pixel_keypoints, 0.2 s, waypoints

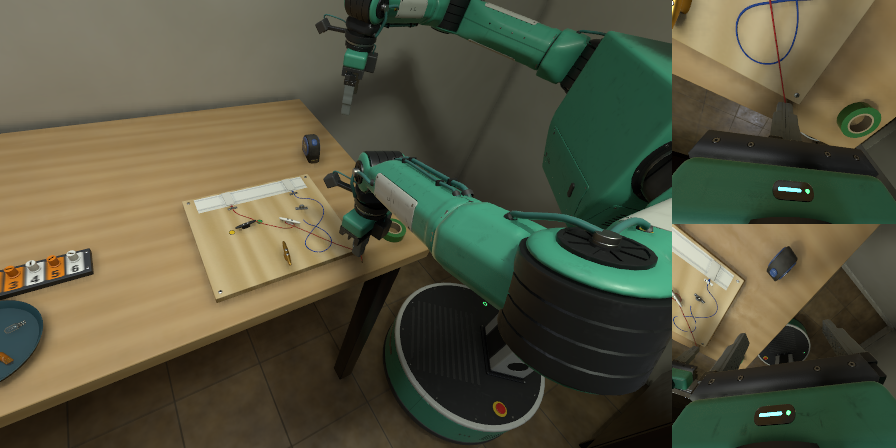R 34 -311 838, -14 69 72, 19 -69 70, 110. L 49 54 726, -14 69 71, 66 -47 59, 0. Camera 584, 14 -69 -71

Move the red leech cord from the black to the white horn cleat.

R522236499508330499517296499 L538478499529534502523543497
